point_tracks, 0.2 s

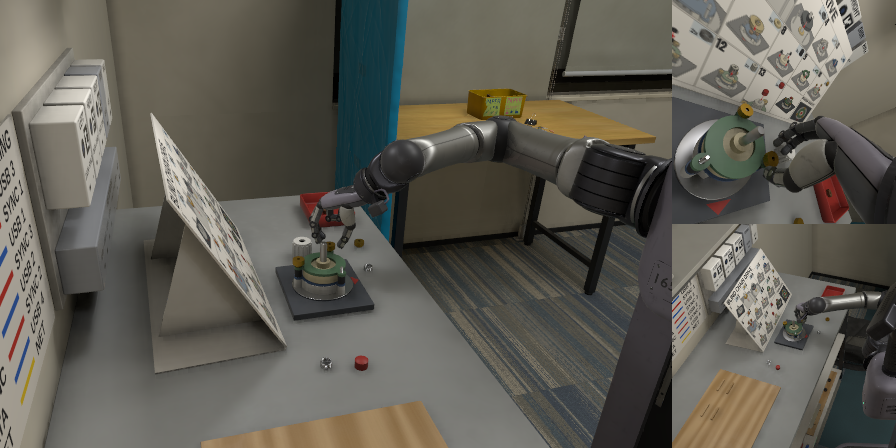R -10 27 1007, -14 87 47, -91 -31 29, 26, tips 12 19 104, 22 57 105, 4 58 105, -8 35 49. Base. Camera 546, 4 -90 -43
0: (338.8, 177.5, 0.950)
1: (340.9, 242.2, 1.001)
2: (317.8, 234.2, 1.014)
3: (0.012, 0.019, 0.104)
4: (0.022, 0.057, 0.105)
5: (0.004, 0.058, 0.105)
6: (-0.008, 0.035, 0.049)
base: (0.000, 0.000, 0.000)

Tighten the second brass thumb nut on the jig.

0: (339.6, 175.1, 0.958)
1: (342.1, 238.6, 1.011)
2: (316.4, 236.4, 1.004)
4: (0.021, 0.059, 0.105)
5: (0.005, 0.058, 0.105)
6: (-0.008, 0.034, 0.054)
